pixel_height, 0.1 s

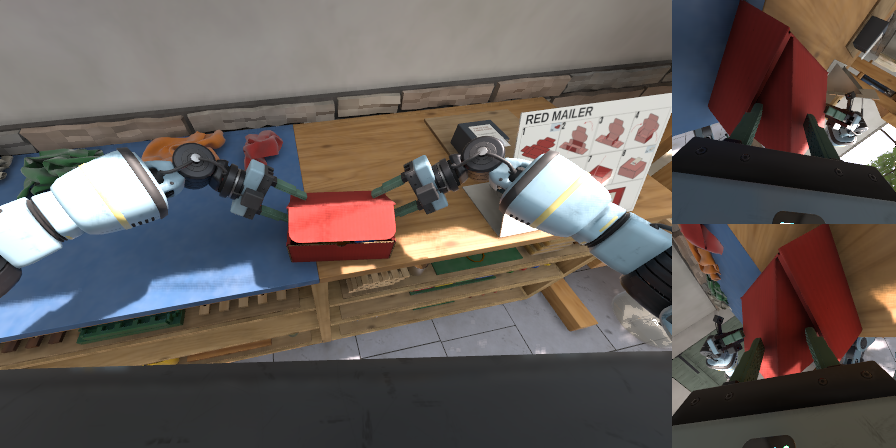R 110 434 378, -82 58 -3, 56 78 -29, 58. L -95 435 370, 82 57 2, 53 -78 33, 58. Base. Head -1 53. Camera 557, 0 80 60, 100 0 0

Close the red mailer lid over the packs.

R388202127500500500499 L292206114500500500499 B500500500 E501500
